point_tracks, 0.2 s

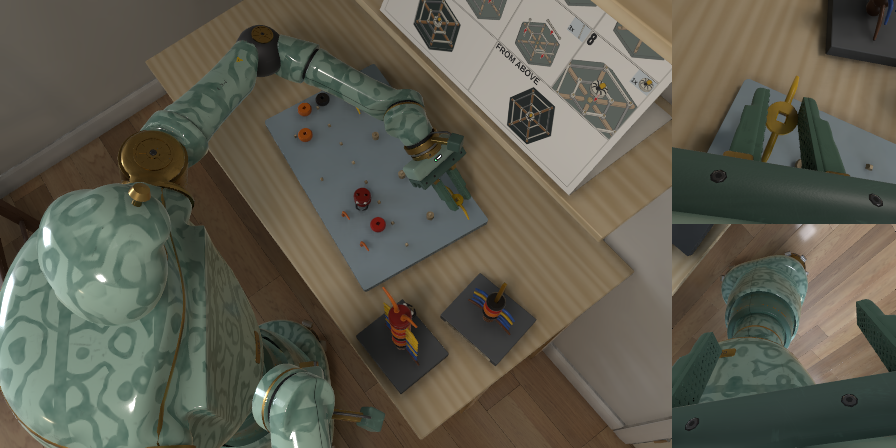R -24 283 860, 11 39 92, 10 91 -40, 110. L 242 -49 1178, 56 74 37, -74 65 -18, 24. Base. Camera 1187, -11 -38 -92
0: (305.2, 410.8, 0.750)
1: (314.3, 373.3, 0.885)
2: (322.4, 467.3, 0.834)
10: (426.9, 150.4, 1.133)
11: (449.3, 205.3, 1.174)
12: (465.1, 190.9, 1.182)
base: (0.000, 0.000, 0.000)

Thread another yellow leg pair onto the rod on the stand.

0: (305.3, 411.2, 0.750)
1: (314.4, 373.6, 0.885)
2: (322.5, 467.5, 0.834)
10: (426.3, 164.7, 1.082)
11: (454.1, 219.1, 1.122)
12: (466.4, 206.8, 1.129)
